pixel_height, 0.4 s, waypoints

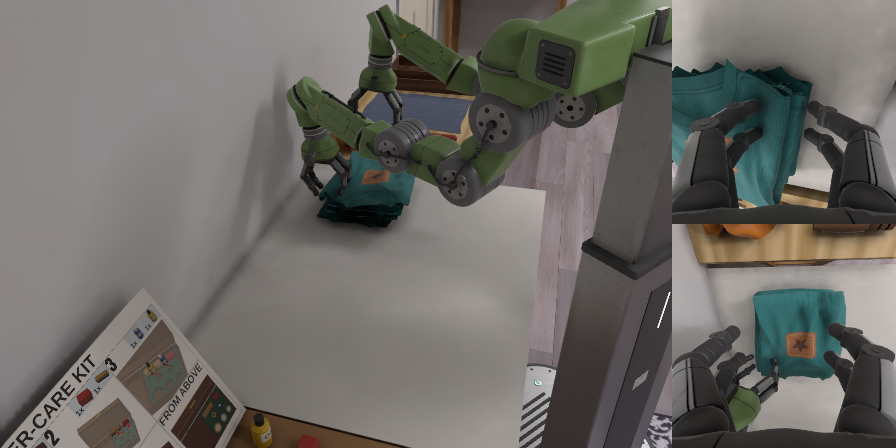R 63 711 1492, -11 99 0, 95 11 -30, 98, tips 18 -57 147, 18 57 147, -18 57 146, -18 -57 147. L -60 838 1375, 17 98 -5, -94 17 30, 51, tips 18 33 147, 18 -33 147, -18 -34 147, -18 33 147. Base. Camera 916, -3 57 82, 100 5 0

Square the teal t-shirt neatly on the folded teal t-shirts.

R373120205501500500501t500500500i500500500m500500500r500500500 L330187076500500501488t500493498i500510498m500511498r500490498 B500500500
